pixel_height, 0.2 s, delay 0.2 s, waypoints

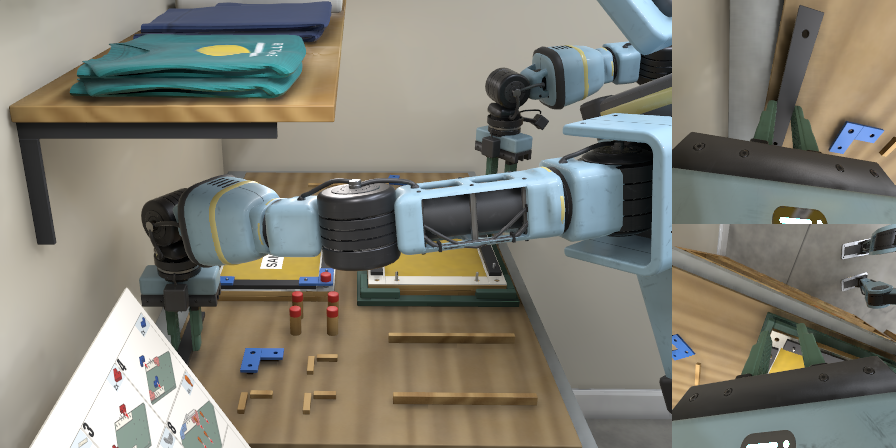R 331 537 1453, 0 100 0, 56 0 -83, 35. L -236 618 1003, 0 100 0, 100 0 -1, 21. Base. Camera 655, 0 39 92, 100 1 0

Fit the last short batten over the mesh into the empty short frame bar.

R499188118500500500500 L212298100500526500479 B500500500
